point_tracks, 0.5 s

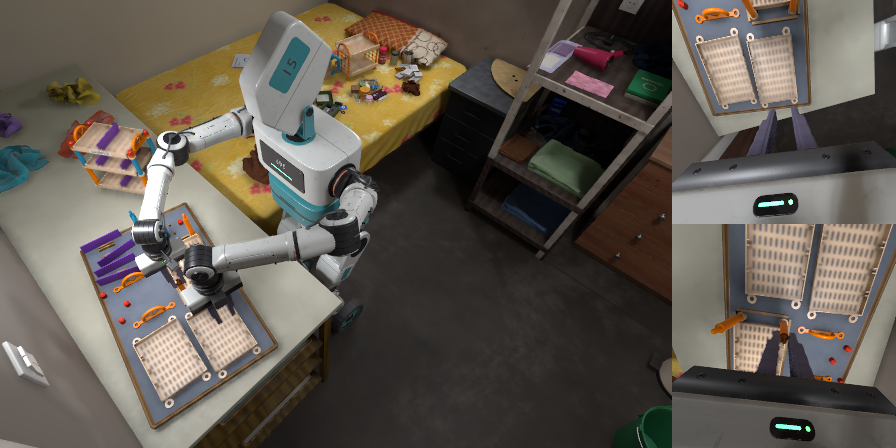R -489 177 1190, -3 60 80, -81 46 -38, 17. L -292 236 1008, -3 60 80, 79 -47 39, 27. Base. Camera 1218, 3 -60 -80
0: (164.5, 259.7, 1.094)
1: (182.6, 277.1, 1.197)
2: (171.2, 283.2, 1.183)
10: (213.5, 292.1, 0.912)
11: (231.5, 308.0, 1.017)
12: (215.2, 318.2, 0.999)
base: (0.000, 0.000, 0.000)

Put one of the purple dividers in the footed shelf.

0: (158.2, 250.9, 1.070)
1: (177.7, 269.9, 1.171)
2: (165.7, 275.5, 1.159)
10: (213.5, 292.2, 0.912)
11: (231.6, 308.1, 1.017)
12: (215.2, 318.2, 0.999)
